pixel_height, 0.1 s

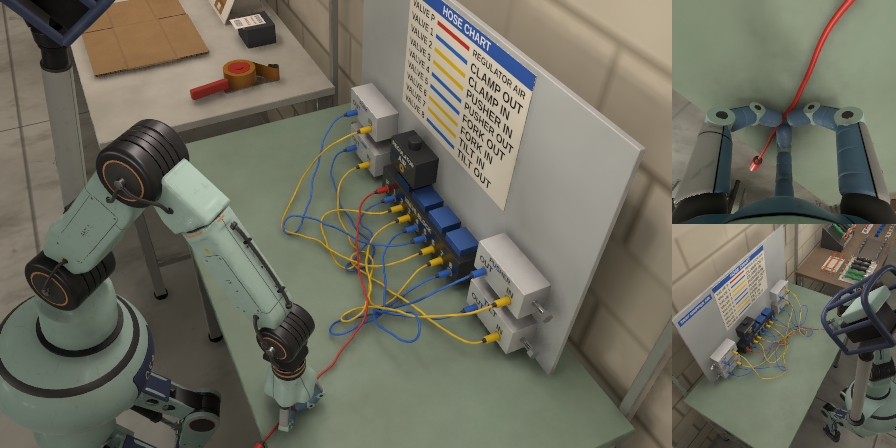R -86 1106 631, 0 100 0, 75 0 -67, 8, tips 0 -11 133, 11 6 132, -11 6 133. Base. Camera 1105, 0 70 72, 100 0 0

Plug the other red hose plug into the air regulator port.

R292410000500500500492t500504500i496498500m504497500
